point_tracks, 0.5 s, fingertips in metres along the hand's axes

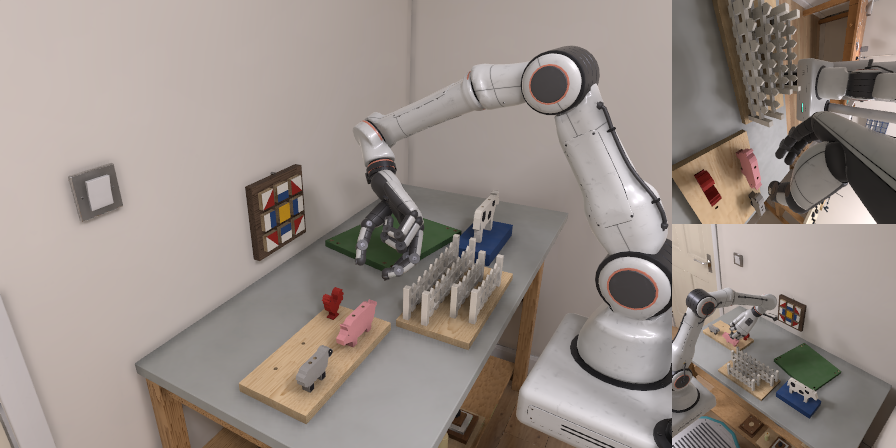R 84 84 1070, -48 85 -23, 88 44 -20, 40, tips 21 36 177, 34 97 178, 9 97 178, -14 57 93, -31 56 85. Base. Camera 1453, -4 -91 -41
0: (399.9, 214.8, 1.098)
1: (361.9, 256.4, 1.076)
2: (387.4, 269.3, 1.063)
3 thumb: (0.021, 0.036, 0.177)
4 index: (0.034, 0.097, 0.178)
5 middle: (0.009, 0.097, 0.178)
6 ring: (-0.014, 0.057, 0.093)
7 little: (-0.031, 0.056, 0.085)
base: (0.000, 0.000, 0.000)

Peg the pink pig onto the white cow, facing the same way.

0: (378.0, 231.5, 1.061)
1: (346.9, 281.7, 1.062)
2: (372.5, 290.6, 1.035)
3 thumb: (0.022, 0.036, 0.176)
7 little: (-0.030, 0.056, 0.085)
